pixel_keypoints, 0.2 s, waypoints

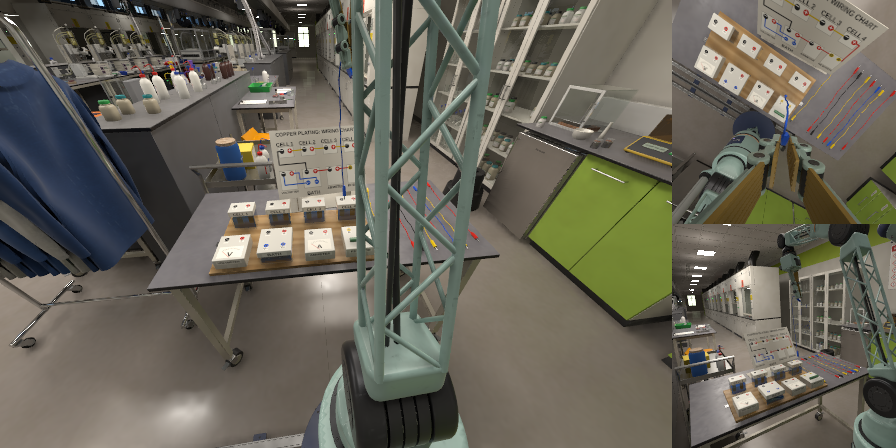R 37 -432 583, 14 87 48, 84 -36 41, 12. Base. Camera 645, 0 -78 -63

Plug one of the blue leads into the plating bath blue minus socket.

R456157456464253467470253465 B500500500
